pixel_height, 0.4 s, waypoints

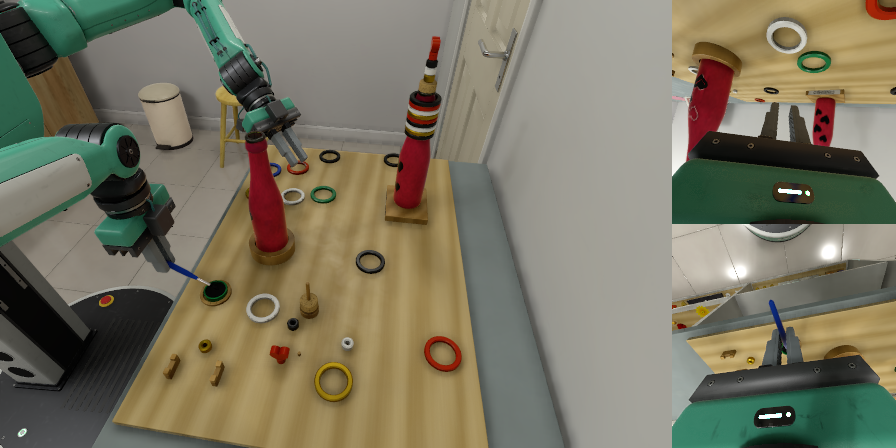R -281 457 393, 8 100 -1, 16 0 99, 8. L -79 422 650, 56 61 -56, 70 1 71, 16. Base. Camera 542, 0 69 73, 100 -1 0

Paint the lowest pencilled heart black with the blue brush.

R164264076500500501492 L296157120 B500500500
